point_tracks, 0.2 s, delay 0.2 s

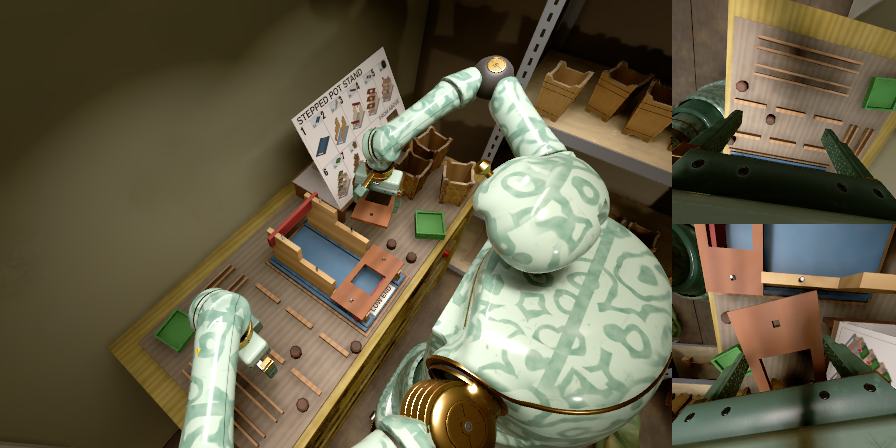R 109 -58 970, 3 57 82, -94 -27 23, 99. L -173 261 721, 3 57 82, -79 -49 37, 110. Base. Camera 1739, -3 -57 -82
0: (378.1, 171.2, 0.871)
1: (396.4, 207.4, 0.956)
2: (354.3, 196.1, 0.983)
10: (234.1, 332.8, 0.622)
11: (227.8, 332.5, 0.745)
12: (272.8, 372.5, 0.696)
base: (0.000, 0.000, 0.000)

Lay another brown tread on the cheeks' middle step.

0: (376.2, 160.7, 0.833)
1: (394.0, 192.0, 0.932)
2: (352.5, 195.2, 0.930)
